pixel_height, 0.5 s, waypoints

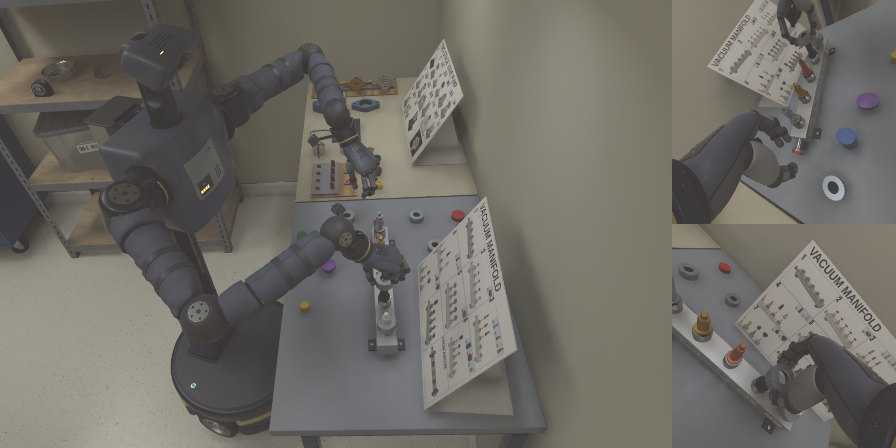R 55 912 748, 0 100 0, 98 0 19, 38, tips 15 19 124, 24 72 126, 6 72 125, -10 43 56, -22 42 51. L 9 908 1077, 0 100 0, -64 0 77, 32, tips 15 -23 124, 24 -70 126, 7 -70 125, -10 -40 66, -22 -39 60. Base. Camera 1062, -5 69 72, 100 7 0

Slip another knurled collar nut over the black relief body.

R384291097501500500485t501518497i499491498m500492498r500500500l501499501 L360188154500500500501t500500500i500500500r500499500l501500499 B500500500
